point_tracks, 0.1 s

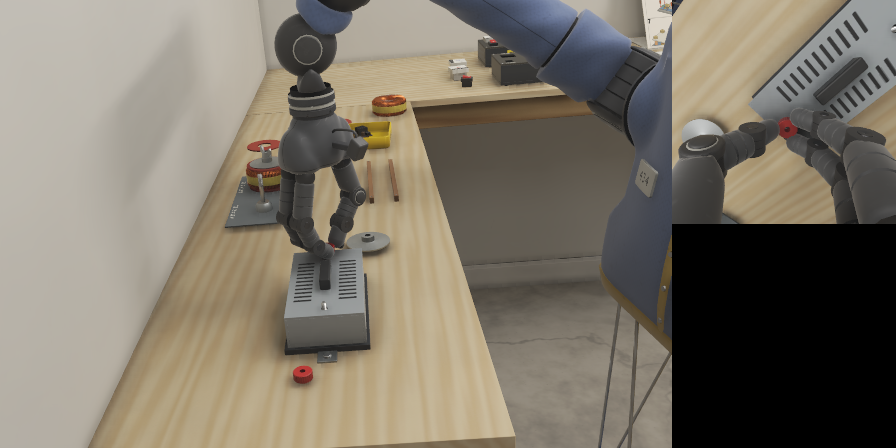R -12 20 1005, 10 91 40, -74 33 -59, 8, tips 0 -16 176, 15 16 178, -15 14 178. Camera 494, -9 -91 -40
0: (316.9, 154.7, 0.958)
1: (333.9, 234.1, 1.014)
2: (318.4, 241.2, 0.997)
3: (0.000, -0.016, 0.176)
4: (0.015, 0.016, 0.178)
5: (-0.015, 0.014, 0.178)

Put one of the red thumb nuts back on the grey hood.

0: (318.9, 153.4, 0.956)
1: (337.3, 233.2, 1.011)
2: (318.8, 240.2, 0.996)
3: (0.000, -0.018, 0.176)
4: (0.015, 0.017, 0.177)
5: (-0.015, 0.016, 0.178)
